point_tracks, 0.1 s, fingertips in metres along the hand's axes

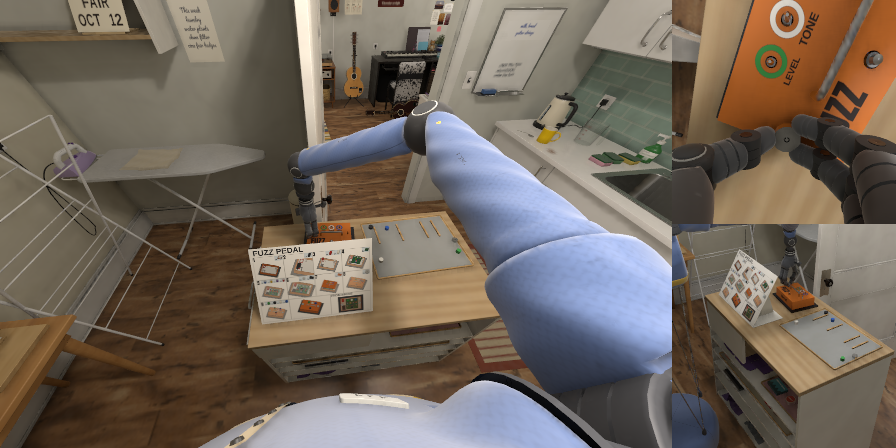R -121 33 1047, 0 68 73, 34 69 -64, 13, tips 0 -19 174, 15 17 176, -15 16 176. Base. Camera 867, 0 -68 -73
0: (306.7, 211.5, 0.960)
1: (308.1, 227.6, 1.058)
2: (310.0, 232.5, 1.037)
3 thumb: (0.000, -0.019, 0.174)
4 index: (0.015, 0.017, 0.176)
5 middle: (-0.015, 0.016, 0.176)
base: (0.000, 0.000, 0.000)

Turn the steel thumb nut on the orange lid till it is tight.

0: (307.2, 211.5, 0.961)
1: (309.9, 228.4, 1.055)
2: (309.1, 231.6, 1.041)
3 thumb: (0.000, 0.001, 0.165)
4 index: (0.015, 0.002, 0.171)
5 middle: (-0.015, 0.002, 0.171)
base: (0.000, 0.000, 0.001)
